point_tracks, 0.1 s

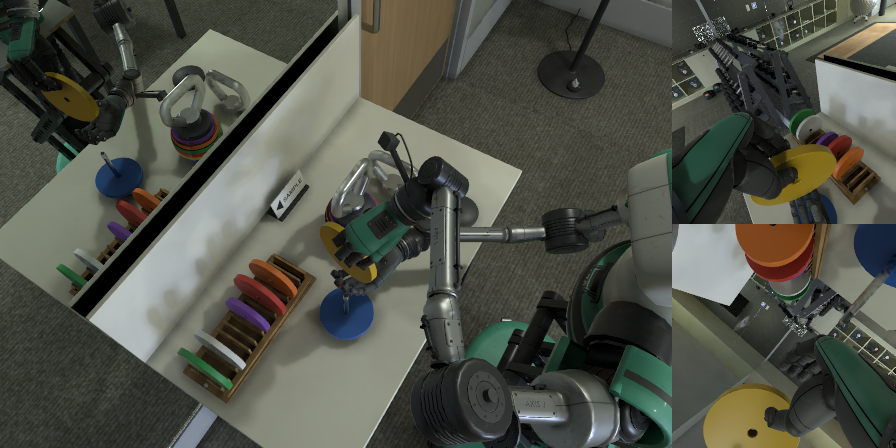R 23 81 1085, -51 -5 -86, -60 73 32, 50, tips 15 14 124, 21 79 125, 4 79 125, -13 80 122, -27 82 109. L 21 30 961, -29 27 92, 75 -54 39, 8, tips 16 -34 124, 22 -58 125, 4 -57 125, -12 -56 121, -26 -56 109. Base. Camera 1240, -4 -49 -87
0: (373.0, 262.1, 1.188)
1: (357.0, 250.6, 1.074)
2: (336.0, 275.0, 1.096)
3: (0.015, 0.014, 0.124)
4: (0.021, 0.079, 0.125)
5: (0.004, 0.079, 0.125)
6: (-0.013, 0.080, 0.122)
7: (-0.027, 0.082, 0.109)
10: (370.3, 221.4, 0.850)
11: (352.6, 235.7, 0.966)
12: (341.1, 244.3, 0.955)
13: (0.016, -0.034, 0.124)
14: (0.022, -0.058, 0.125)
15: (0.004, -0.057, 0.125)
16: (-0.012, -0.056, 0.121)
17: (-0.026, -0.056, 0.109)
base: (0.000, 0.000, 0.000)

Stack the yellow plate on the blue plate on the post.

0: (374.0, 262.0, 1.187)
1: (358.1, 250.6, 1.072)
2: (337.0, 274.9, 1.094)
6: (-0.013, 0.079, 0.122)
10: (372.3, 220.2, 0.846)
11: (352.5, 235.8, 0.960)
12: (344.2, 242.0, 0.952)
13: (0.019, -0.069, 0.107)
14: (0.020, -0.040, 0.117)
15: (0.004, -0.046, 0.119)
16: (-0.012, -0.054, 0.120)
17: (-0.027, -0.056, 0.108)
